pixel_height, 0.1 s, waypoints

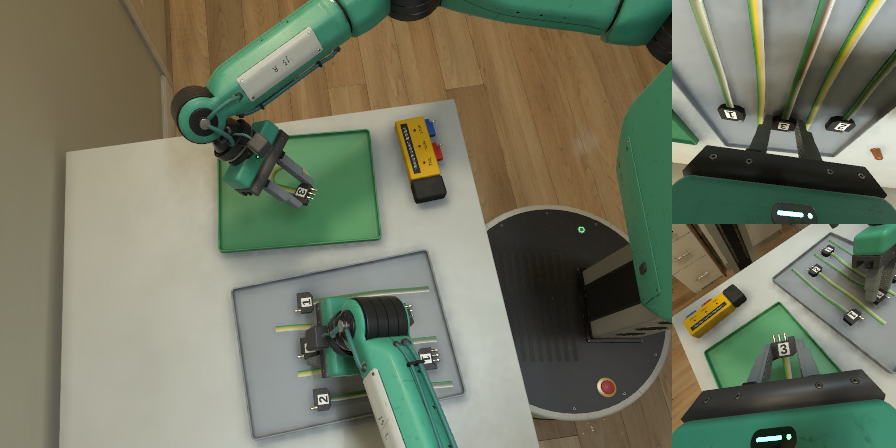R -81 829 344, 64 72 -28, -40 0 -92, 34. L -58 900 97, -44 90 -5, 10 0 -99, 34. Camera 926, -2 95 32, 100 2 0

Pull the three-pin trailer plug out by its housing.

R297189089499500499466 L314346021500500500466
